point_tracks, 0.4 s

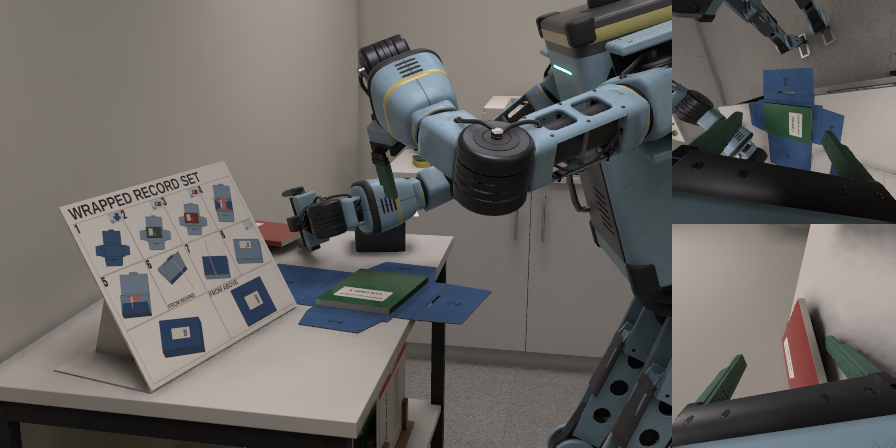R -91 -11 2075, -36 0 93, 29 95 11, 110. L 125 -89 1536, 23 75 62, -59 61 -52, 110. Base. Camera 564, -1 -97 -24
0: (312.3, 218.0, 1.963)
1: (286.0, 190.6, 2.068)
2: (302.8, 245.7, 2.082)
10: (396.4, 109.5, 1.461)
11: (388.1, 192.5, 1.502)
12: (431.0, 146.9, 1.570)
base: (0.000, 0.000, 0.000)

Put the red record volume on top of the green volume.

0: (302.1, 217.8, 1.977)
1: (276.0, 190.7, 2.082)
2: (292.9, 245.4, 2.096)
10: (396.6, 109.4, 1.461)
11: (388.2, 192.4, 1.502)
12: (431.2, 146.8, 1.570)
